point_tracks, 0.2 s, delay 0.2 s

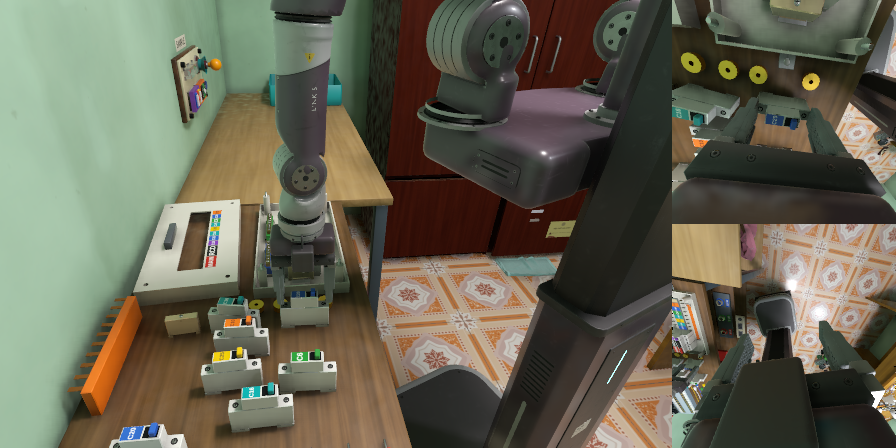R 334 -415 953, -2 86 52, 89 -22 40, 94. L -52 114 652, -1 85 52, 100 -3 6, 68. Base. Camera 502, 2 -86 -52
0: (483.2, -4.8, 0.890)
1: (454.7, 53.5, 0.930)
2: (489.7, 51.2, 0.975)
10: (301.2, 230.9, 0.590)
11: (330.4, 290.8, 0.655)
12: (277.2, 292.9, 0.649)
base: (0.000, 0.000, 0.000)

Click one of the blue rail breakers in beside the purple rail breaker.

0: (483.4, -4.8, 0.890)
1: (454.8, 53.4, 0.930)
2: (489.8, 51.2, 0.975)
10: (300.6, 231.4, 0.589)
11: (315.5, 291.8, 0.653)
12: (291.3, 292.8, 0.650)
